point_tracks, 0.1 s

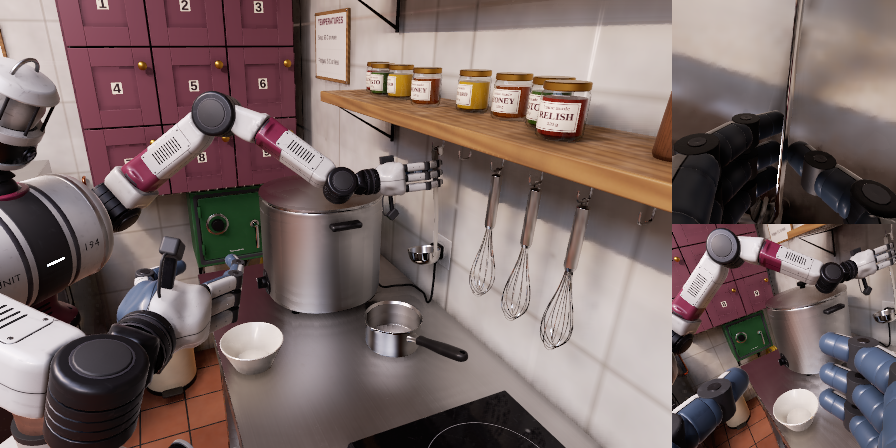R -173 65 586, 9 -31 95, 98 18 -3, 50, tips 0 -34 145, 23 33 147, 0 33 146, -23 33 147. L 233 -122 1075, 96 -15 22, -25 -17 95, 2, tips 0 11 145, 23 -8 147, 0 -8 147, -23 -9 147. Camera 675, 0 -93 -37
0: (159.6, 320.5, 0.472)
1: (175.4, 267.9, 0.587)
2: (227.8, 278.0, 0.585)
3: (0.000, -0.034, 0.145)
4: (0.023, 0.033, 0.147)
5: (0.000, 0.033, 0.146)
6: (-0.023, 0.033, 0.147)
10: (385.7, 178.4, 1.049)
11: (430.9, 171.4, 1.086)
12: (435.0, 172.0, 1.065)
13: (0.000, 0.011, 0.145)
14: (0.023, -0.008, 0.147)
15: (0.000, -0.008, 0.147)
16: (-0.023, -0.009, 0.147)

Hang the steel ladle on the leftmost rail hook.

0: (159.8, 320.3, 0.472)
1: (175.4, 267.8, 0.587)
2: (228.0, 277.9, 0.585)
3: (0.000, -0.035, 0.145)
4: (0.023, 0.033, 0.146)
10: (385.9, 178.5, 1.049)
11: (430.3, 171.4, 1.090)
12: (435.9, 172.2, 1.062)
13: (0.000, 0.016, 0.145)
14: (0.023, -0.014, 0.147)
15: (0.000, -0.014, 0.147)
16: (-0.023, -0.015, 0.147)
